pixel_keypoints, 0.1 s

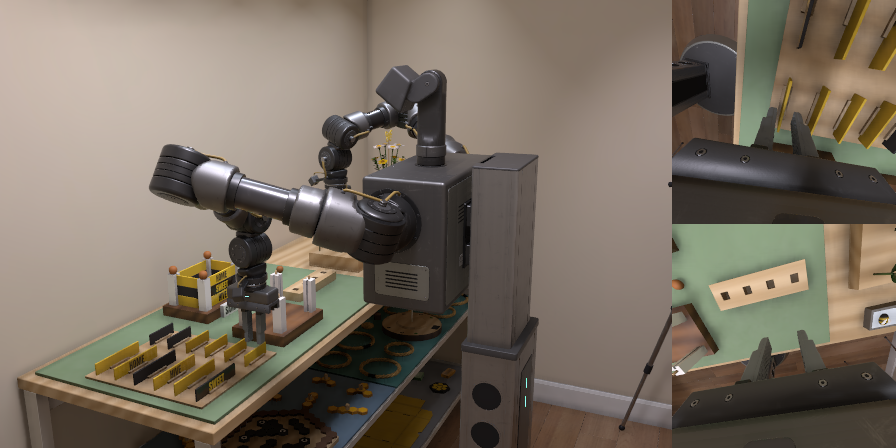R 1 13 2074, 2 97 25, 46 -23 86, 37. L -185 257 1627, 2 97 25, -89 -10 44, 21. Base. Camera 727, -2 -97 -25

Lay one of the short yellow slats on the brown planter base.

R499445500 L416601501 B500500500
